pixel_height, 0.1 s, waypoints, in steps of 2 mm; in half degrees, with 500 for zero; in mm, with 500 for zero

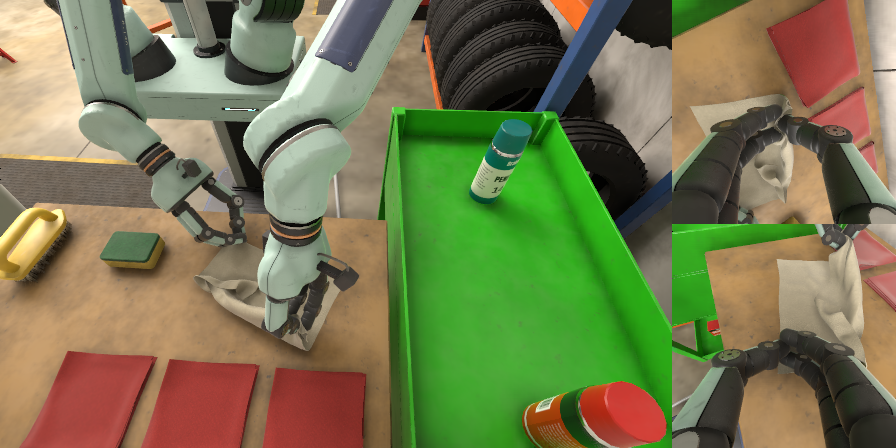R -206 517 364, 62 70 -35, -49 -1 -87, 0, tips 0 -3 173, 15 4 177, -15 3 175. L -73 474 175, -12 96 -25, -46 -28 -85, 0, tips 0 3 176, 15 -11 180, -15 -14 174. Camera 1345, -2 80 60, 100 2 0

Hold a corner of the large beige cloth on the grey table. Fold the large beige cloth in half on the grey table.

R237235410501501501500t500520488i500481490m500482492 L304308429498497503500t500474484i500530486m500506498
